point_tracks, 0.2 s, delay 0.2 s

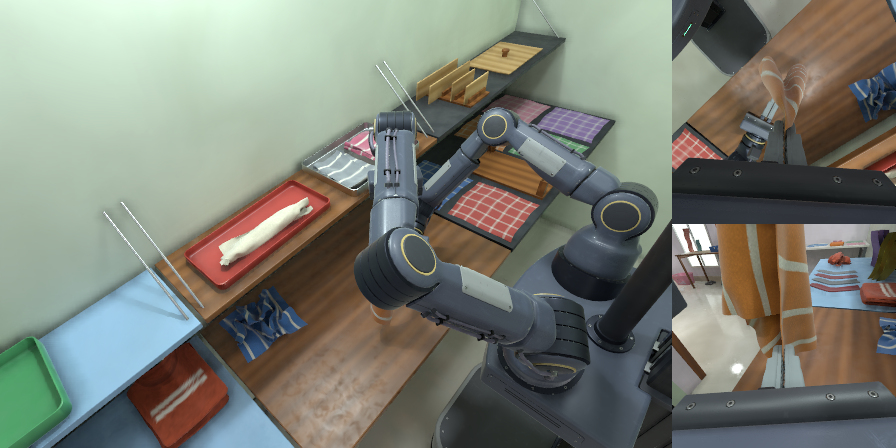R 179 138 1050, -34 85 -40, -92 -20 35, 2. L 135 -18 862, 10 72 69, -99 9 5, 2. Base. Camera 1013, -10 -72 -69
0: (409.7, 235.1, 1.099)
1: (402.6, 272.9, 1.047)
2: (395.0, 270.9, 1.054)
10: (393.8, 173.0, 0.780)
11: (388.8, 215.6, 0.863)
12: (398.3, 214.7, 0.862)
base: (0.000, 0.000, 0.000)

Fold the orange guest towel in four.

0: (411.2, 232.7, 1.098)
1: (403.7, 270.6, 1.049)
2: (396.7, 268.9, 1.056)
10: (393.6, 174.0, 0.781)
11: (389.0, 216.5, 0.864)
12: (397.7, 215.7, 0.863)
